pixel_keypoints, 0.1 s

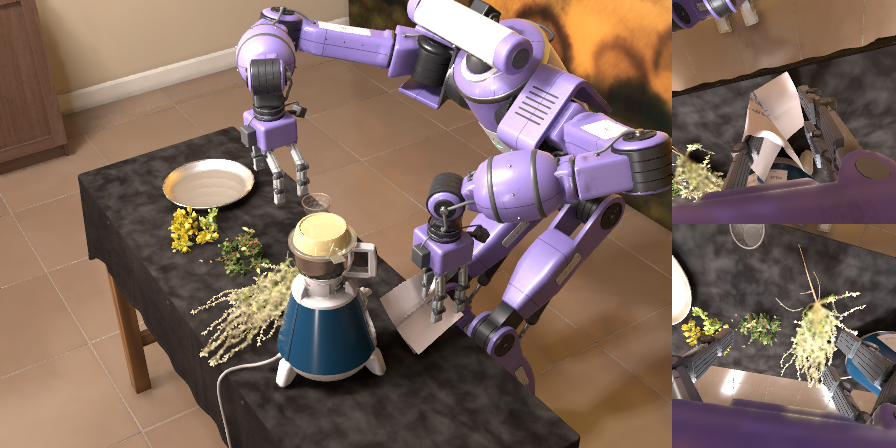R -129 -86 1929, 3 82 58, 53 48 -70, 128. L 199 146 1789, 0 79 61, 52 52 -67, 52. Camera 1256, -3 -82 -58

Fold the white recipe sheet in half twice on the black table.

L608546497613632498593603496
